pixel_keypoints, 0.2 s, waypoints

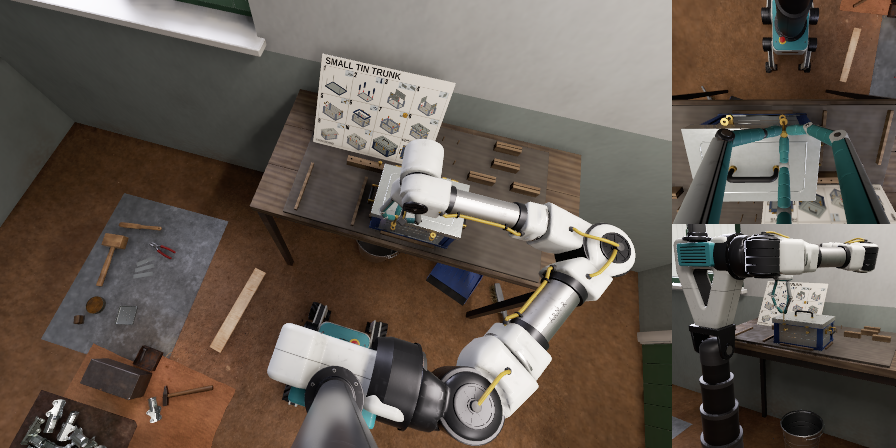R 172 -21 931, 0 34 94, -68 -68 25, 7, tips 0 -10 199, 9 5 199, -8 5 200. Base. Camera 1051, 0 -36 -93

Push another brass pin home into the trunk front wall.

R568461501562491502557484500t500508497i488494495m512492495 B500500500
